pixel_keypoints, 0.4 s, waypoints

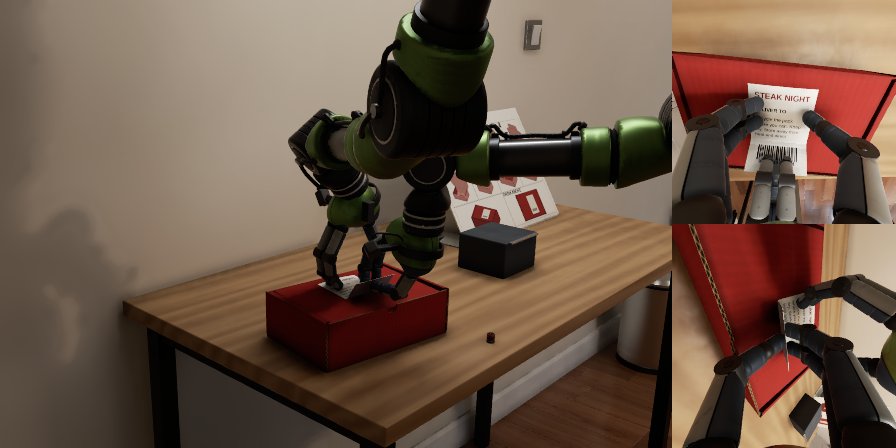R 60 89 1158, -44 52 73, -42 -84 35, 0, tips 0 -5 144, 12 7 146, -12 7 146. L 22 82 1214, -6 95 30, 80 -14 59, 43, tips 0 29 145, 12 -30 147, -12 -31 146. Base. Camera 501, 1 -96 -27

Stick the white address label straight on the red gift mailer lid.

R575523502539593501532569503t500492500i500507500m500507500 L517478501528579502495590499t500505502i500500500m500503500 B500500500
